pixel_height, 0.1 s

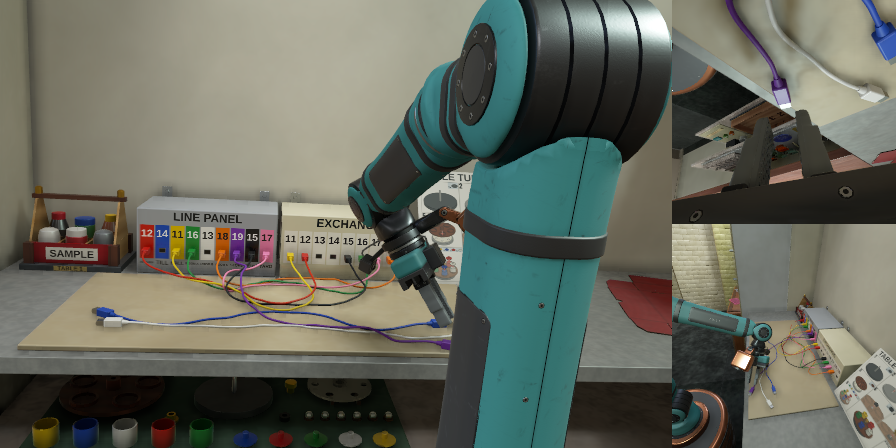R 199 315 891, 54 82 -19, 32 0 95, 22. Camera 381, 1 19 98, 100 -6 0

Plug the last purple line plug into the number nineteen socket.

R446327045
